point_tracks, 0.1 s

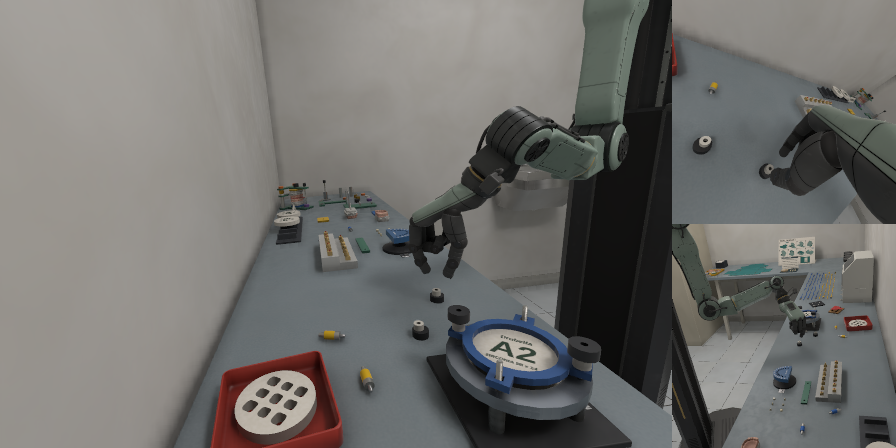R 192 82 603, 9 96 25, -77 -9 63, 11, tips 20 35 149, 21 77 150, 8 53 90, -13 48 79. Camera 317, -8 -96 -25
0: (434.8, 204.3, 0.573)
1: (443.9, 267.3, 0.593)
2: (428.0, 264.5, 0.613)
3: (0.020, 0.035, 0.149)
4: (0.021, 0.077, 0.150)
5: (0.008, 0.053, 0.090)
6: (-0.013, 0.048, 0.079)

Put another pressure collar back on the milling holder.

0: (435.1, 215.4, 0.579)
1: (443.7, 277.4, 0.599)
2: (428.0, 274.1, 0.619)
3: (0.020, 0.034, 0.149)
4: (0.021, 0.078, 0.150)
